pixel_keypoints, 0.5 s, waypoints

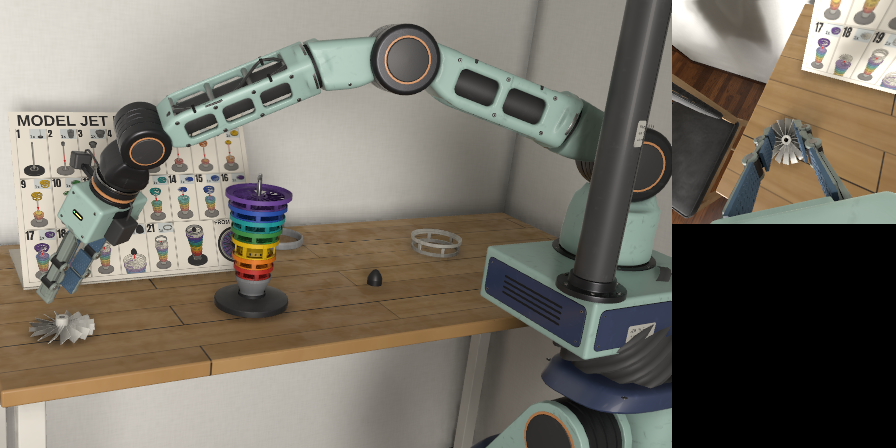R -398 85 1164, -53 71 46, 45 -23 86, 34. Base. Camera 1300, 10 -95 -30

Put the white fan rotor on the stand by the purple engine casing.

R260535505 B500500500
